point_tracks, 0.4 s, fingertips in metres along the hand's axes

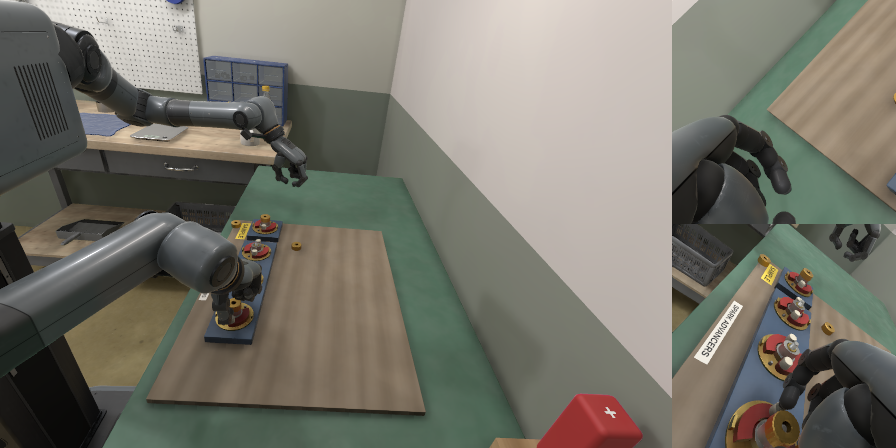R -187 154 607, -9 85 52, 17 -50 85, 17, tips 17 23 108, 26 70 109, 6 44 75, -13 40 67. L -135 -117 970, -10 86 51, -96 -21 17, 5, tips 17 -31 107, 25 -62 109, 6 -43 74, -13 -40 67. Base. Camera 512, 10 -86 -51
0: (229.2, 254.0, 0.545)
1: (230.0, 313.0, 0.592)
2: (238.6, 298.8, 0.623)
3 thumb: (0.017, 0.023, 0.108)
4 index: (0.026, 0.070, 0.109)
5 middle: (0.006, 0.044, 0.075)
6 ring: (-0.013, 0.040, 0.067)
10: (290.8, 144.1, 0.910)
11: (285.8, 182.9, 0.972)
12: (293.7, 184.4, 0.968)
13 thumb: (0.017, -0.031, 0.107)
14 index: (0.025, -0.062, 0.109)
15 middle: (0.006, -0.043, 0.074)
16 ring: (-0.013, -0.040, 0.067)
base: (0.000, 0.000, 0.000)

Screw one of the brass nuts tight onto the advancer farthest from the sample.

0: (231.4, 255.5, 0.550)
1: (238.9, 312.7, 0.600)
2: (230.4, 300.1, 0.624)
3 thumb: (0.017, 0.022, 0.108)
5 middle: (0.006, 0.043, 0.075)
10: (290.9, 144.3, 0.911)
11: (285.9, 183.0, 0.973)
12: (293.8, 184.5, 0.969)
13 thumb: (0.017, -0.031, 0.108)
14 index: (0.025, -0.061, 0.109)
15 middle: (0.006, -0.043, 0.075)
base: (0.000, 0.000, 0.001)
